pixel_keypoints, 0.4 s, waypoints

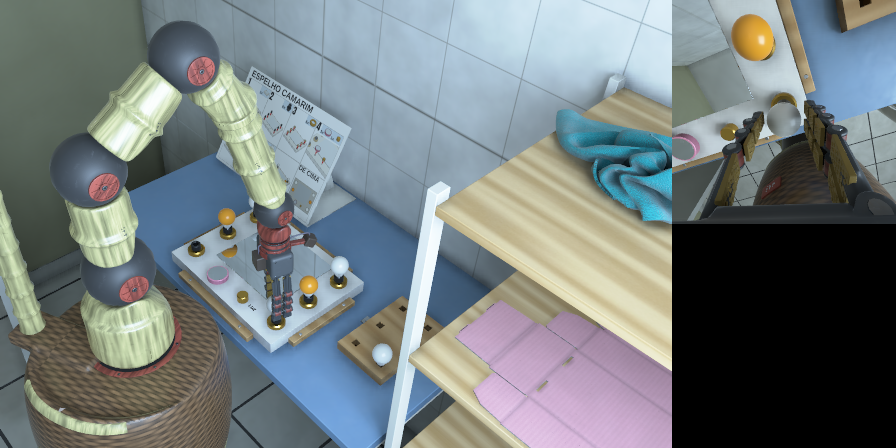R -136 175 1609, -4 75 66, 43 61 -66, 54. Base. Camera 1307, 5 -75 -66

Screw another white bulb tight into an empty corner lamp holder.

R439558499434600497445628503 B500500500
